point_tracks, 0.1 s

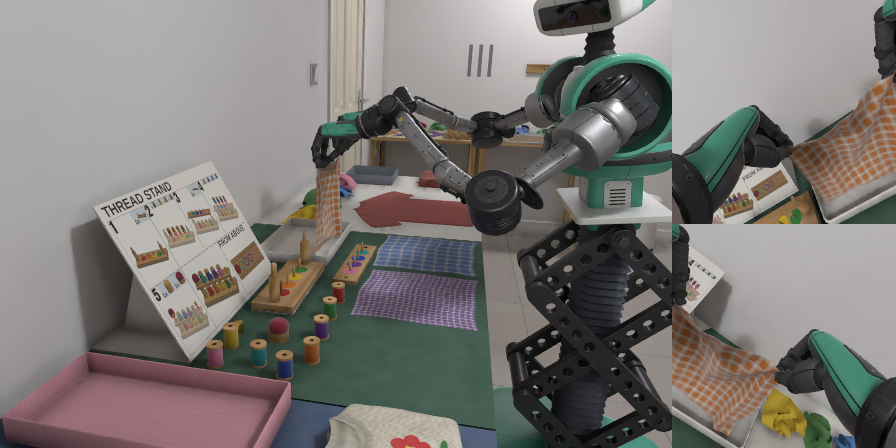R 9 -208 1473, -43 88 22, -90 -43 -5, 0, tips 14 39 125, 19 50 125, 4 47 125, -13 47 122, -27 48 110. L -30 -151 1286, -39 79 47, 85 51 -15, 0, tips 14 -43 124, 20 -52 126, 4 -46 125, -13 -47 122, -28 -49 109. Base. Camera 496, 1 -95 -30
0: (357.2, 108.3, 1.447)
1: (341.5, 149.7, 1.474)
2: (335.0, 146.6, 1.473)
3: (0.014, 0.039, 0.125)
4: (0.019, 0.050, 0.125)
5: (0.004, 0.047, 0.125)
6: (-0.013, 0.047, 0.122)
7: (-0.027, 0.048, 0.110)
10: (342.2, 116.9, 1.229)
11: (326.0, 162.7, 1.285)
12: (319.0, 158.6, 1.288)
13: (0.014, -0.043, 0.124)
14: (0.020, -0.052, 0.126)
15: (0.004, -0.046, 0.125)
16: (-0.013, -0.047, 0.122)
17: (-0.028, -0.049, 0.109)
base: (0.000, 0.000, 0.000)

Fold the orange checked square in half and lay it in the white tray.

0: (358.9, 106.6, 1.445)
1: (343.2, 148.2, 1.471)
2: (336.7, 145.1, 1.470)
3: (0.017, 0.059, 0.117)
4: (0.020, 0.039, 0.121)
5: (0.005, 0.043, 0.123)
10: (344.3, 115.2, 1.227)
11: (328.1, 161.2, 1.282)
12: (321.2, 157.1, 1.285)
13: (0.017, -0.060, 0.118)
14: (0.020, -0.040, 0.122)
15: (0.004, -0.042, 0.123)
